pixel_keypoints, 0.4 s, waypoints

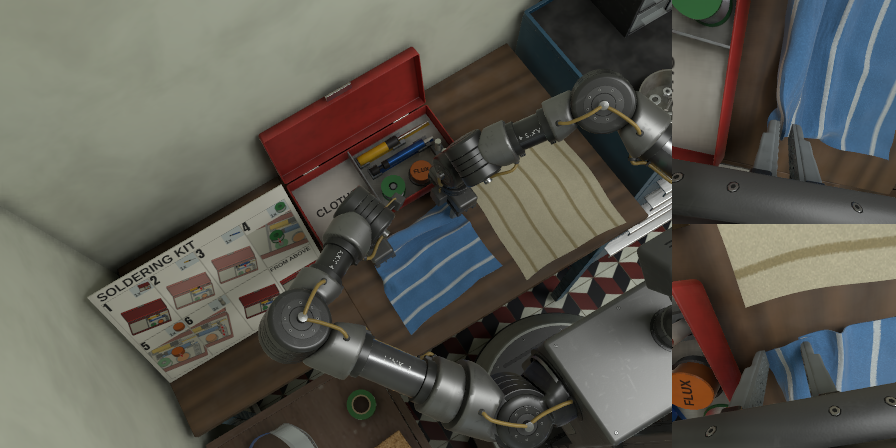R 249 -42 1489, 7 36 93, 52 78 -34, 36. L 85 54 1422, 19 28 94, 53 78 -34, 12. Base. Camera 1428, -13 -33 -94

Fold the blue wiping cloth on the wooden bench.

R616436497602453499620487496 L532517499548559494531522503 B500500500
